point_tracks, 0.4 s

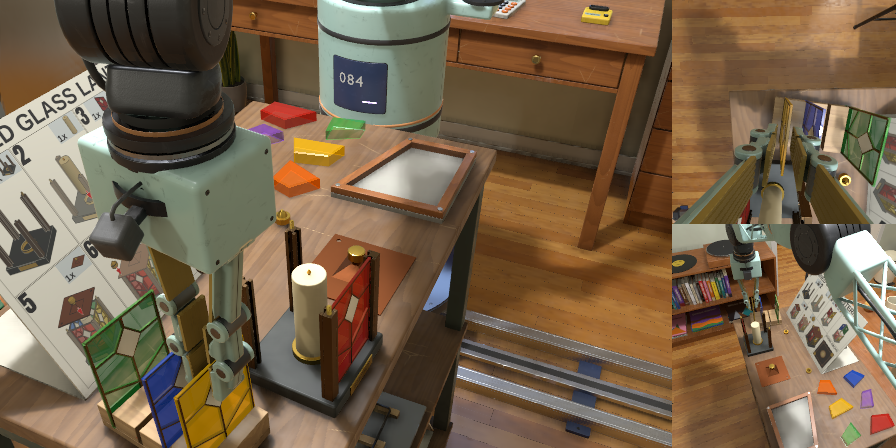R -114 130 625, 1 80 60, -84 -32 45, 20. Camera 1472, -1 -80 -60
0: (194.6, 264.6, 0.553)
1: (228.4, 373.0, 0.616)
2: (195.7, 355.0, 0.634)

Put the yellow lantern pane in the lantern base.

0: (194.3, 265.4, 0.553)
1: (220.0, 369.0, 0.620)
2: (203.6, 359.9, 0.629)
